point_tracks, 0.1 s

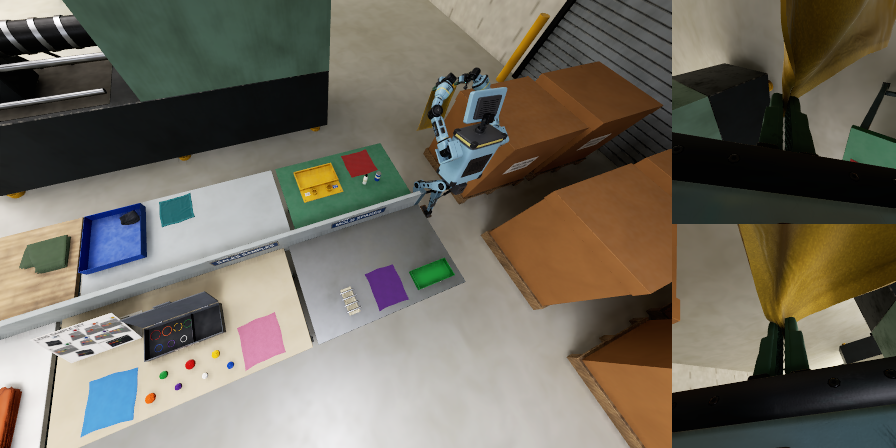R 1144 -1335 2137, -27 -17 95, -96 13 -25, 4. L 913 -1257 2086, -26 -17 95, 0 98 18, 5. Base. Camera 1829, 6 -44 -90
0: (465.4, 77.5, 2.023)
1: (456.0, 83.1, 2.140)
2: (453.9, 83.0, 2.134)
10: (442.2, 82.5, 1.972)
11: (433.0, 89.4, 2.088)
12: (433.1, 86.5, 2.083)
base: (0.000, 0.000, 0.000)

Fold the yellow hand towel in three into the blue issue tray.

0: (465.2, 77.5, 2.023)
1: (456.0, 83.1, 2.140)
2: (453.7, 83.0, 2.134)
10: (442.1, 82.5, 1.972)
11: (432.8, 89.5, 2.088)
12: (433.0, 86.5, 2.084)
base: (0.063, 0.001, 0.002)
